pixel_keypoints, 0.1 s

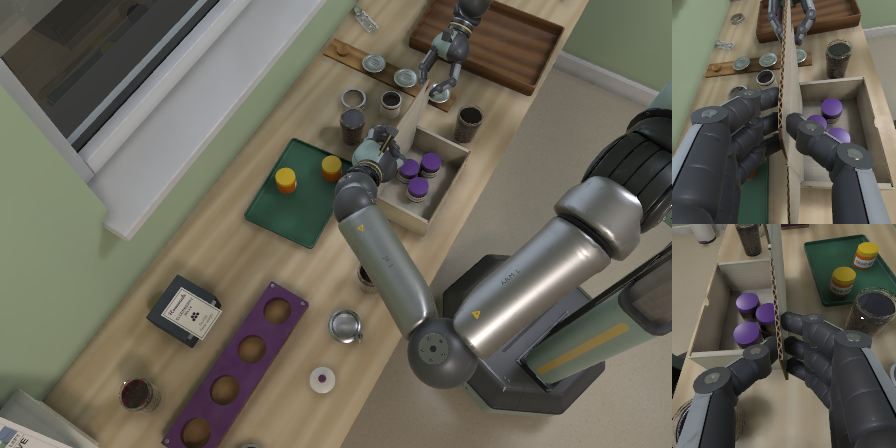R 233 -333 1370, -44 89 15, -86 -46 22, 0, tips 0 -10 145, 23 6 146, 0 6 147, -23 7 146. L 112 -175 1191, 32 -51 80, 83 56 3, 0, tips 0 9 145, 23 -10 147, 0 -7 147, -23 -5 146. Base. Camera 1288, 0 -42 -91

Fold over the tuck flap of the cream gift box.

R615231500597302499587295501t500510496i500495498m500495498r500495498 L542421503557387503549375500t500490495i500508497m500505498r500503498 B500500500
